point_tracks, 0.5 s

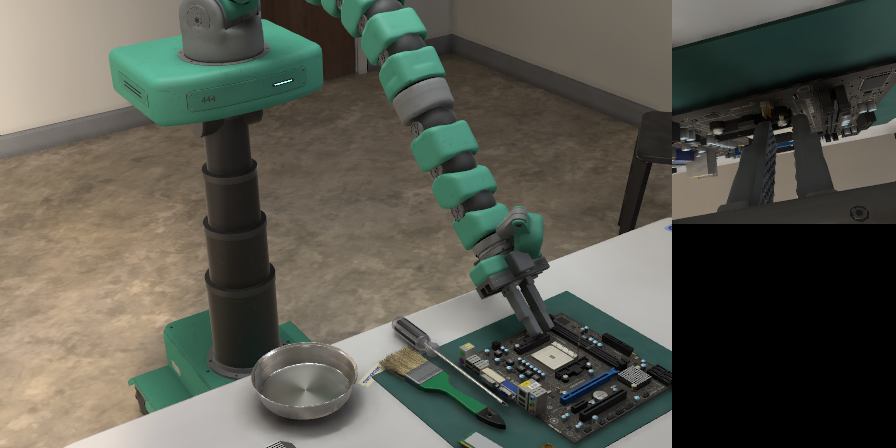R 308 154 1441, 43 86 -29, 85 -27 46, 14. Camera 846, -4 -88 -46
0: (500.6, 255.9, 1.475)
1: (529.9, 328.2, 1.433)
2: (546.8, 321.1, 1.448)

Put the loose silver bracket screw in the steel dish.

0: (500.7, 255.8, 1.475)
1: (531.6, 327.4, 1.434)
2: (545.6, 321.5, 1.447)
